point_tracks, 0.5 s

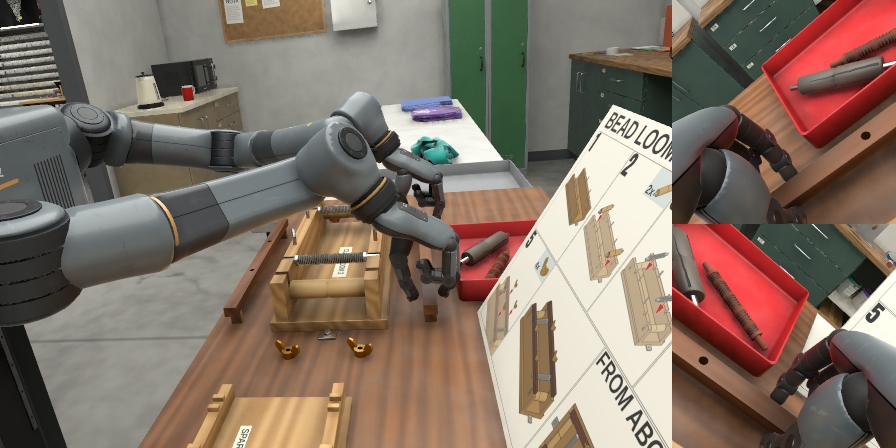R 125 89 700, 11 94 33, 99 -6 -15, 14, tips 17 25 124, 25 67 125, 6 44 75, -13 40 67. L 159 -10 963, 10 93 34, -99 5 15, 10, tips 17 -28 123, 25 -65 124, 6 -43 74, -13 -40 66. Camera 370, -10 -93 -34
0: (423.1, 204.0, 0.661)
1: (415.1, 289.3, 0.702)
2: (440.4, 288.3, 0.697)
3: (0.017, 0.025, 0.124)
4: (0.025, 0.067, 0.125)
5: (0.006, 0.044, 0.075)
6: (-0.013, 0.040, 0.067)
10: (417.5, 153.9, 0.922)
11: (412.5, 217.8, 0.965)
12: (429.0, 216.9, 0.961)
13: (0.017, -0.028, 0.123)
14: (0.025, -0.065, 0.124)
15: (0.006, -0.043, 0.074)
16: (-0.013, -0.040, 0.066)

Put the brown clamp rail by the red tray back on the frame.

0: (423.2, 203.8, 0.660)
1: (420.3, 288.9, 0.701)
2: (435.3, 288.3, 0.698)
3: (0.017, 0.033, 0.123)
4: (0.025, 0.058, 0.125)
6: (-0.013, 0.040, 0.066)
10: (417.5, 153.8, 0.922)
11: (414.7, 217.6, 0.965)
12: (426.9, 216.9, 0.961)
13: (0.017, -0.033, 0.124)
14: (0.025, -0.059, 0.125)
15: (0.006, -0.044, 0.075)
